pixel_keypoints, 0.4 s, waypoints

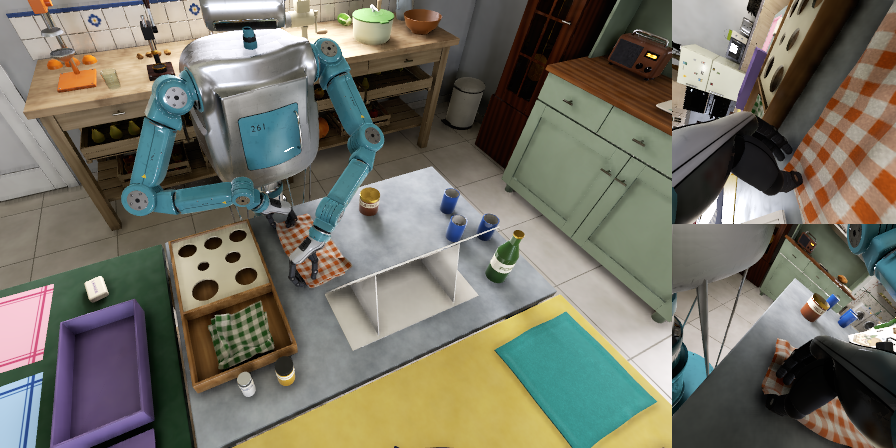R -190 -1 1247, -5 64 77, 96 -18 21, 28, tips 15 25 125, 21 68 125, 4 68 125. L -90 164 1091, 13 88 46, 87 -32 37, 28, tips 15 -25 125, 21 -68 126, 4 -68 125. Base. Camera 928, 2 -69 -73

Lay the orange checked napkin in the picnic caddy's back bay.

R441448452435488456453485454t500492500i500507500m500508500 L467502468483547480465561469t500507500i500492500m500492500 B500500500
